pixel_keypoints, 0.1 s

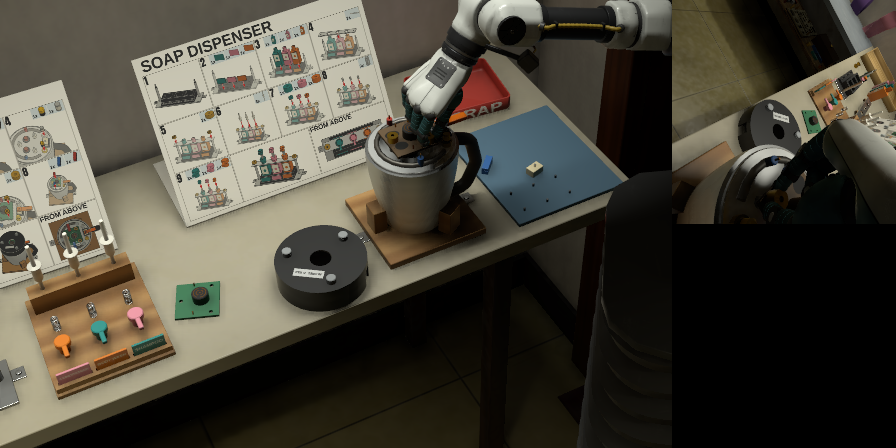R 150 -141 1769, -7 60 80, -69 55 -47, 2, tips 17 35 123, 16 61 125, 6 44 68, -9 40 60, -21 39 55. Base. Camera 2150, -7 -71 -70

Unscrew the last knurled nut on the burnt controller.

R607281504594362500590371500t499509497i502489496m500500498r500501497l500501498 B500500500
